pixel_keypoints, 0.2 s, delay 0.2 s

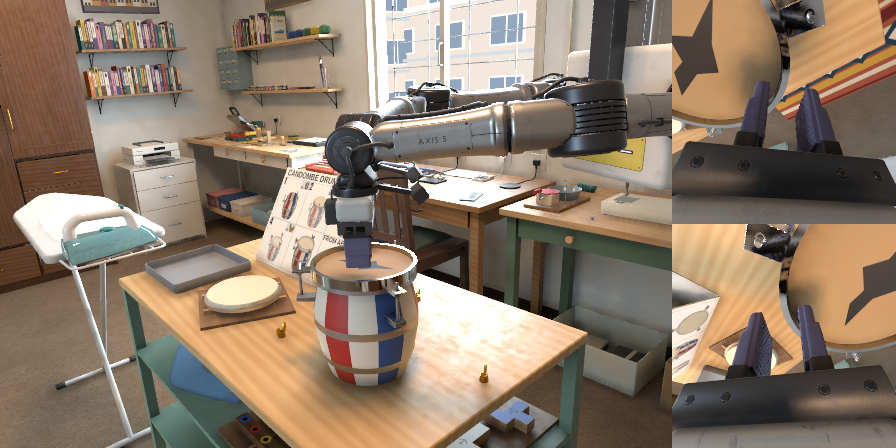R 56 -3 978, 7 96 29, -10 29 -95, 28. L 37 50 803, 7 95 29, -10 30 -95, 28. Base. Camera 536, -7 -96 -29

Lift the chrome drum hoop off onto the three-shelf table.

R524414504528499504527509504 L518448504521565503523549503 B500500500
